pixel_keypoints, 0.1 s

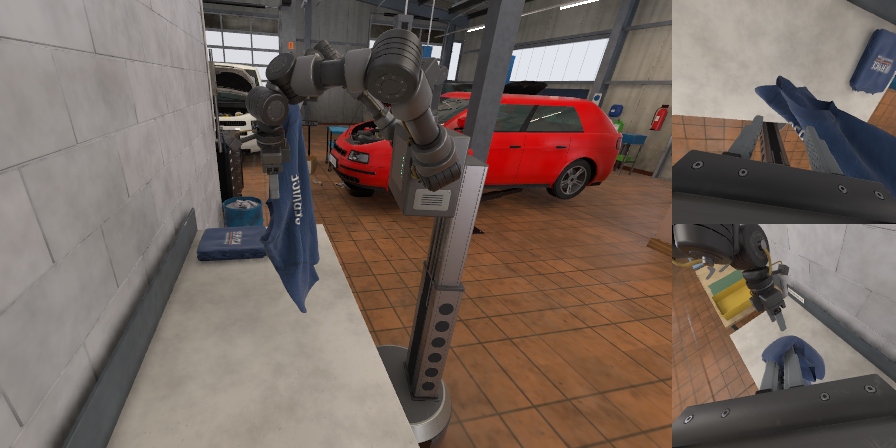R -130 -328 919, -24 87 -43, -96 -15 23, 4. L -162 -97 821, -5 79 62, -19 -61 77, 57. Base. Camera 805, 4 -91 -40

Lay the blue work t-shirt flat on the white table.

R467291500458333501453332499 L433379475436431488437461463
